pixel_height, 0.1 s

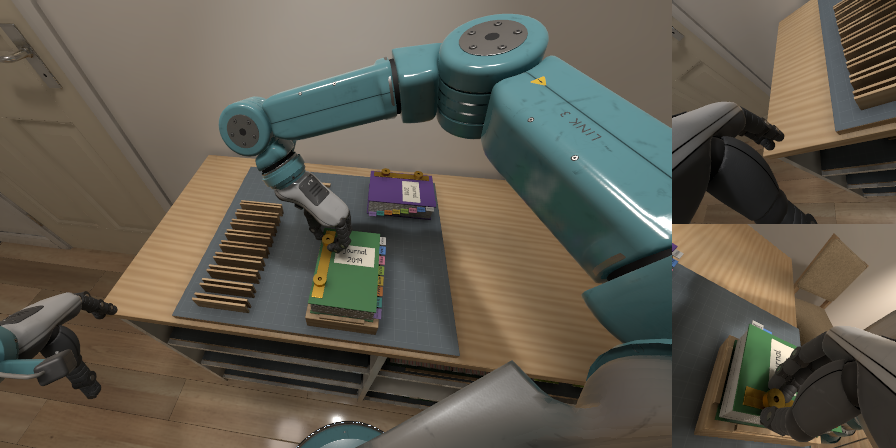R -16 390 289, 0 100 0, 84 0 -54, 16, tips 15 31 124, 24 64 125, 6 61 126. L -338 407 111, 3 100 -8, 39 -8 -92, 96, tips 15 12 123, 21 -106 124, 4 -106 125. Base. Head -23 50. Camera 509, 0 77 64, 100 0 0

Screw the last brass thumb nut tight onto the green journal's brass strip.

R326237118500541500484t501508497i499496499m500496497 L098345102 B500500500 E500500
